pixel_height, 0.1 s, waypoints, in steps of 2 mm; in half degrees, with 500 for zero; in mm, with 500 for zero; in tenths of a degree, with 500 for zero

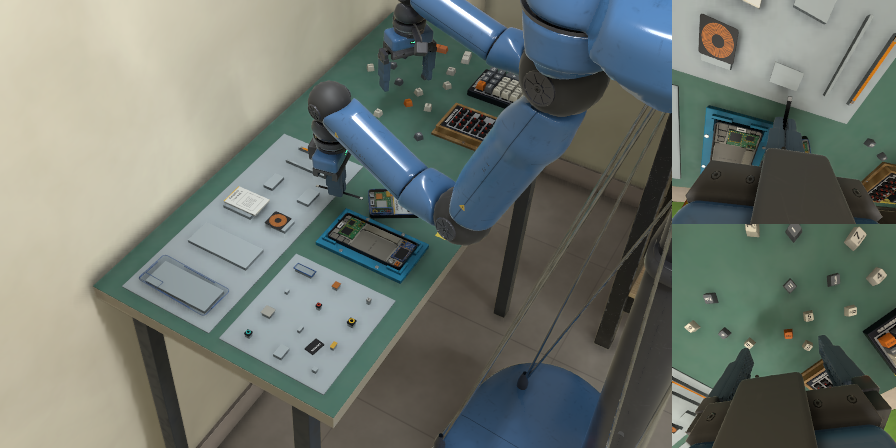R 150 1161 1609, 0 100 0, 92 0 39, 94. L -1 1182 1280, 6 99 9, 37 -11 92, 5. Base. Camera 2128, 0 71 71, 100 0 0

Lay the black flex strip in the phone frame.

R405077483500499500500 L362208473501504499502 B500500500
